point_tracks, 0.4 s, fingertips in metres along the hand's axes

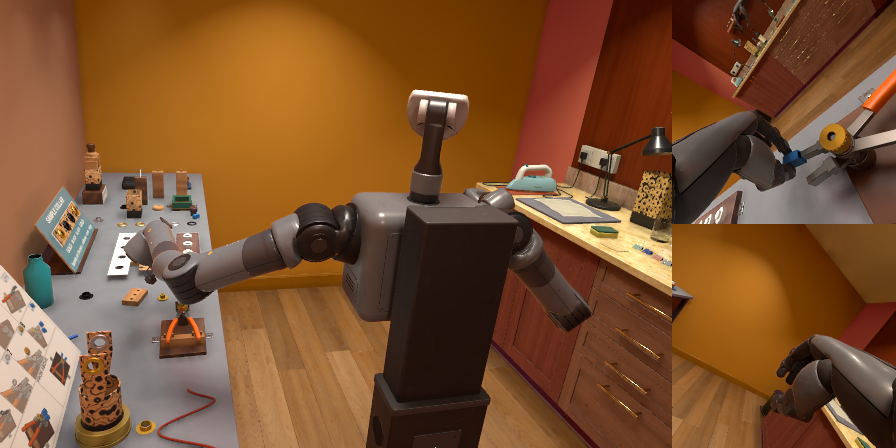R 426 -39 1663, -13 56 82, -2 -83 56, 26, tips 16 25 124, 25 68 124, 6 68 124, -13 40 66. L -439 211 1501, -7 81 58, -90 20 -39, 1, tips 17 -35 124, 25 -60 125, 6 -45 66, -13 -42 58. Base. Camera 809, 9 -93 -34
0: (476.8, 189.0, 1.565)
1: (464.8, 217.0, 1.650)
2: (462.5, 205.7, 1.676)
3 thumb: (0.016, 0.025, 0.124)
4 index: (0.025, 0.068, 0.124)
5 middle: (0.006, 0.068, 0.124)
6 ring: (-0.013, 0.040, 0.066)
10: (183.7, 263.0, 1.431)
11: (184.4, 294.6, 1.497)
12: (191.5, 292.8, 1.505)
13 thumb: (0.017, -0.035, 0.124)
14 index: (0.025, -0.060, 0.125)
15 middle: (0.006, -0.045, 0.066)
16 ring: (-0.013, -0.042, 0.058)
base: (0.000, 0.000, 0.000)

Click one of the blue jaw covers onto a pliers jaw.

0: (476.8, 189.0, 1.565)
1: (464.8, 217.0, 1.650)
2: (462.6, 205.8, 1.676)
3 thumb: (0.016, 0.026, 0.124)
4 index: (0.026, 0.068, 0.124)
10: (183.1, 264.5, 1.422)
11: (184.0, 296.2, 1.488)
12: (190.8, 294.4, 1.496)
13 thumb: (0.017, -0.040, 0.123)
14 index: (0.024, -0.054, 0.123)
